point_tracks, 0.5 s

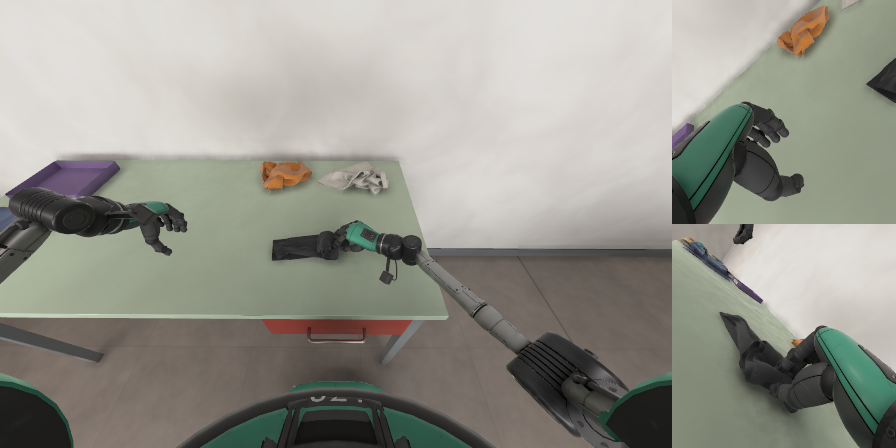R 8 64 700, -56 30 77, -68 -69 -23, 6, tips 15 33 126, 22 54 127, 4 53 128, -13 50 122, -28 50 109. L -385 35 533, 0 67 74, 0 74 -67, 52, tips 15 -13 124, 21 -80 125, 4 -81 125, -13 -81 121, -28 -83 110. Base. Head 0 46. Camera 1389, 0 -67 -75
0: (362.8, 233.6, 0.607)
1: (340.4, 246.4, 0.703)
2: (334.8, 240.9, 0.697)
3: (0.015, 0.033, 0.126)
4: (0.022, 0.054, 0.127)
5: (0.004, 0.053, 0.128)
6: (-0.013, 0.050, 0.122)
7: (-0.028, 0.050, 0.109)
10: (140.6, 199.8, 0.444)
11: (165.2, 250.1, 0.508)
12: (180.0, 226.2, 0.557)
13: (0.015, -0.013, 0.124)
14: (0.021, -0.080, 0.125)
15: (0.004, -0.081, 0.125)
16: (-0.013, -0.081, 0.121)
17: (-0.028, -0.083, 0.110)
base: (0.000, 0.000, 0.000)
head: (-0.001, 0.799)

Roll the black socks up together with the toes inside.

0: (363.9, 236.3, 0.612)
1: (339.4, 246.7, 0.706)
2: (335.2, 242.3, 0.701)
3: (0.022, 0.082, 0.098)
4: (0.018, 0.025, 0.112)
5: (0.005, 0.037, 0.118)
6: (-0.013, 0.047, 0.122)
7: (-0.028, 0.049, 0.109)
10: (140.9, 199.7, 0.445)
11: (165.4, 249.9, 0.509)
12: (180.1, 226.1, 0.558)
13: (0.015, -0.012, 0.124)
16: (-0.013, -0.081, 0.122)
head: (0.000, 0.799)
